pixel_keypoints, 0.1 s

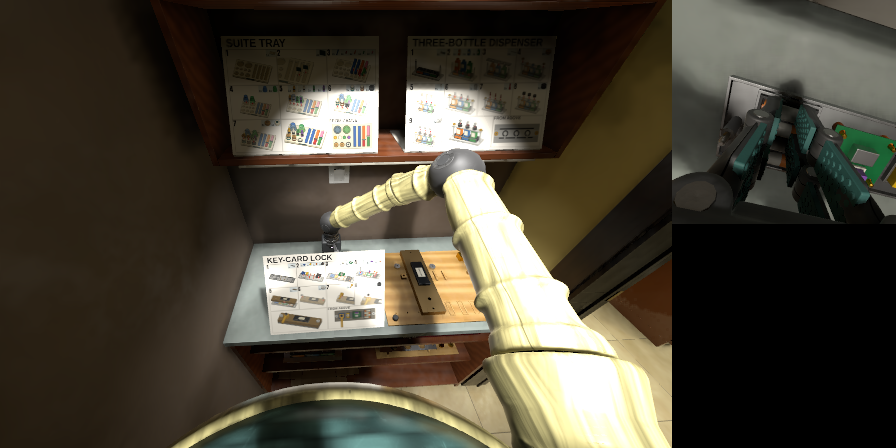R -20 169 1030, 0 75 66, -100 3 -4, 16. Base. Camera 844, 0 -76 -65

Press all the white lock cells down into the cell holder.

R494529507499555506491555506 B500500500
